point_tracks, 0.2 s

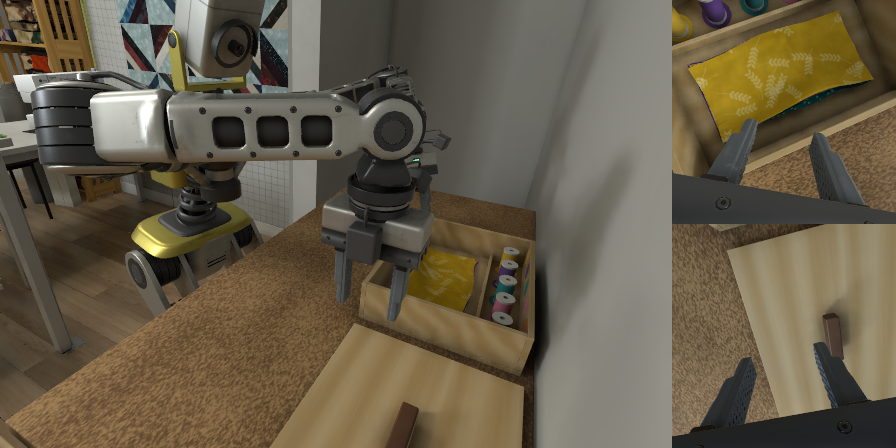R 39 91 437, -5 89 45, 89 24 -38, 55. L 167 -25 765, 14 99 9, -88 16 -45, 50. Base. Camera 1241, 5 -89 -44
0: (377.2, 207.8, 0.384)
1: (339.6, 288.9, 0.452)
2: (396.9, 308.6, 0.423)
10: (407.0, 154.3, 0.754)
11: (400.7, 213.7, 0.749)
12: (426.6, 208.8, 0.780)
base: (0.000, 0.000, 0.000)

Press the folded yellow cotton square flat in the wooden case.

10: (410.2, 157.9, 0.737)
11: (404.3, 219.2, 0.734)
12: (429.1, 212.5, 0.774)
